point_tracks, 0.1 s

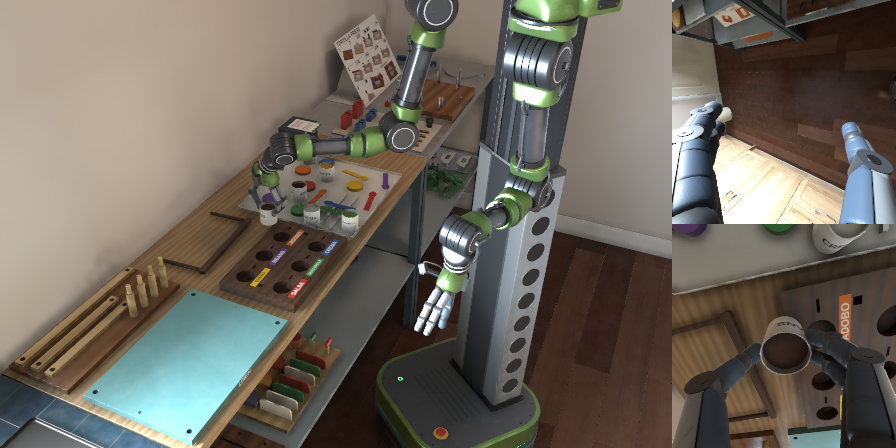R -210 -51 2211, 1 82 57, 85 29 -43, 44, tips 0 -31 145, 12 31 146, -12 31 147. L 229 236 1681, -35 93 11, 43 6 90, 126, tips 0 75 145, 12 -74 147, -12 -74 147. Base. Camera 1305, 0 -83 -56
0: (264.2, 172.7, 2.143)
1: (258.3, 203.4, 2.225)
2: (275.3, 209.2, 2.197)
3: (0.000, -0.031, 0.145)
4: (0.012, 0.031, 0.146)
5: (-0.012, 0.031, 0.147)
10: (451.6, 276.7, 1.668)
11: (441.8, 321.8, 1.747)
12: (422.9, 326.2, 1.615)
13: (0.000, 0.075, 0.145)
14: (0.012, -0.074, 0.147)
15: (-0.012, -0.074, 0.147)
base: (0.000, 0.000, 0.000)

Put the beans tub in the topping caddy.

0: (261.2, 183.8, 2.084)
1: (256.3, 216.5, 2.159)
2: (271.4, 219.8, 2.144)
3: (0.000, -0.021, 0.143)
4: (0.012, 0.022, 0.145)
5: (-0.012, 0.022, 0.145)
10: (451.6, 276.7, 1.669)
11: (441.8, 321.8, 1.747)
12: (422.8, 326.2, 1.615)
base: (0.000, 0.000, 0.001)
